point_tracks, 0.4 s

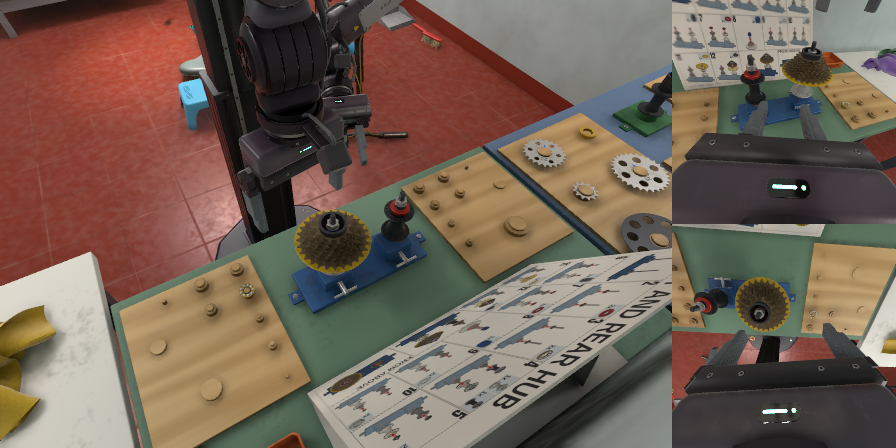R -48 -32 526, 0 61 80, -79 48 -37, 110. L 22 -117 718, 16 95 -29, -99 13 -11, 46. Base. Camera 653, 0 -61 -80
0: (291.1, 126.7, 0.430)
1: (337.3, 177.2, 0.550)
2: (256.4, 222.4, 0.501)
10: (336.4, 101.9, 0.752)
11: (328.9, 160.7, 0.714)
12: (364.7, 156.5, 0.721)
base: (0.000, 0.000, 0.000)

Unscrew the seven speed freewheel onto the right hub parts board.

0: (291.5, 125.9, 0.430)
1: (337.6, 176.7, 0.550)
2: (256.8, 221.8, 0.501)
10: (326.8, 116.4, 0.751)
11: (320.6, 174.9, 0.708)
12: (356.5, 169.8, 0.716)
